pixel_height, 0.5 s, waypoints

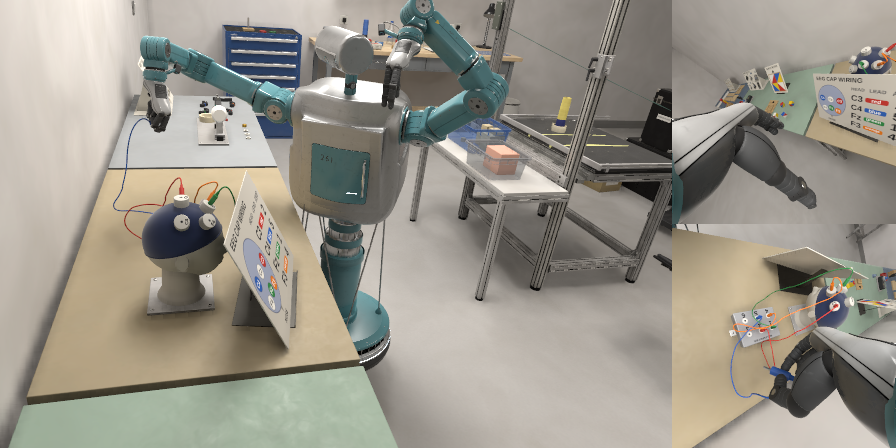R -501 467 1480, -44 88 18, 54 42 -73, 2, tips 18 34 107, 18 56 108, 7 45 63. L 162 280 1287, 0 100 0, 30 0 95, 96, tips 15 12 123, 21 -106 124, 4 -106 125. Base. Camera 793, 4 45 89, 100 -8 0

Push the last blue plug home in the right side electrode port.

R151127326500500500498t501504499i501495497m500500500 L391097512500500500500 B607558530
